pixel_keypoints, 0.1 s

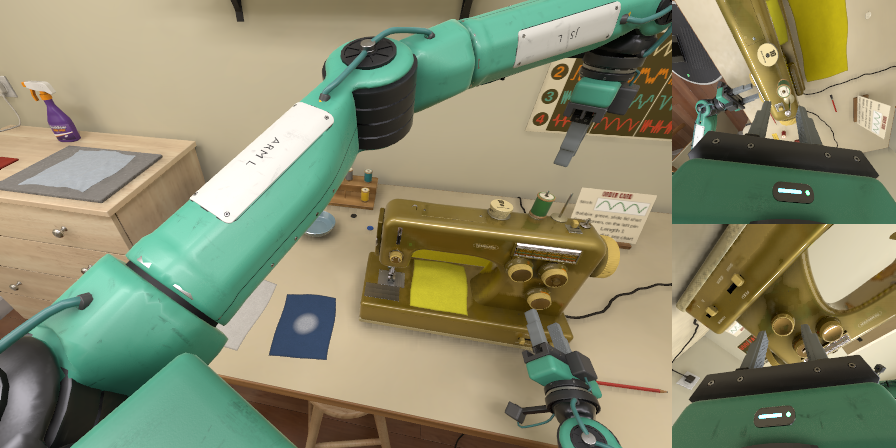R 392 187 604, 19 -63 76, -85 -49 -20, 50. L 387 -118 536, 1 78 63, 66 -48 58, 38. Base. Head 36 39. Camera 661, 0 -77 -63

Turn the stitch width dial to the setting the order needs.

R728741499 L764279500731384500723402500 B500500500
